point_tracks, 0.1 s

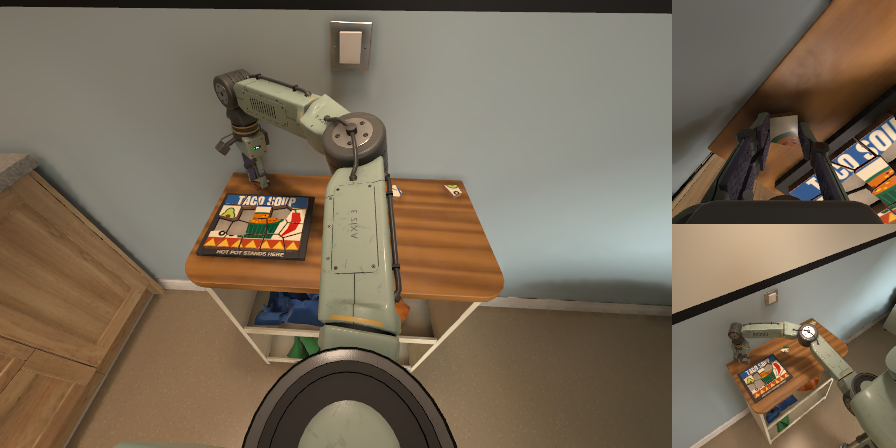R -225 -135 742, -1 67 74, 64 57 -51, 36. Base. Camera 1340, 0 -66 -75
0: (248.7, 139.9, 0.653)
1: (254.3, 172.7, 0.756)
2: (263.3, 181.8, 0.728)
base: (0.000, 0.000, 0.000)

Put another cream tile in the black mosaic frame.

0: (247.1, 134.9, 0.642)
1: (253.4, 169.2, 0.744)
2: (261.9, 177.5, 0.718)
